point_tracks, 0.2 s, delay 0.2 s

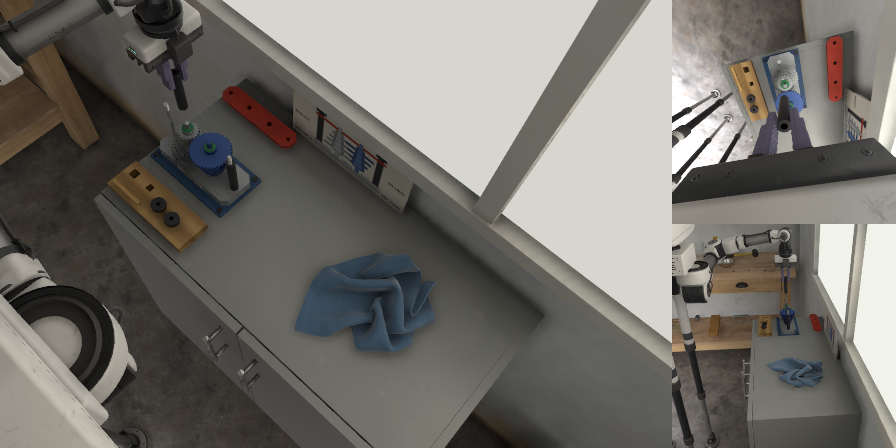R -264 -241 998, -7 44 90, 66 -65 37, 17. Base. Camera 1081, 7 -44 -90
0: (160.2, 22.4, 0.890)
1: (165.3, 82.4, 0.991)
2: (182.6, 69.6, 1.005)
base: (0.000, 0.000, 0.000)

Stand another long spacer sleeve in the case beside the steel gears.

0: (139.8, 15.1, 0.932)
1: (150.2, 70.3, 1.036)
2: (159.3, 63.8, 1.043)
